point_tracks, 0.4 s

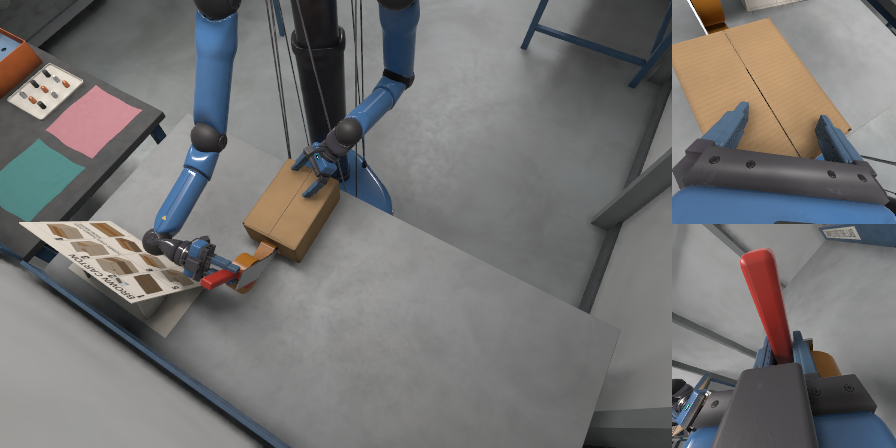R -273 134 1115, 92 39 -8, -35 89 28, 26. L -105 -133 1295, -63 55 55, -36 -83 42, 94. Base. Camera 1239, -5 -43 -90
0: (190.8, 255.9, 1.124)
1: (233.9, 266.2, 1.108)
2: (228.9, 281.2, 1.121)
10: (325.1, 154.5, 1.229)
11: (294.8, 165.1, 1.319)
12: (307.2, 194.5, 1.271)
base: (0.000, 0.000, 0.000)

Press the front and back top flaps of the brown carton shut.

0: (190.2, 254.4, 1.118)
1: (232.2, 268.7, 1.105)
2: (230.2, 275.3, 1.111)
10: (325.2, 155.0, 1.233)
11: (295.2, 165.5, 1.323)
12: (307.5, 194.9, 1.275)
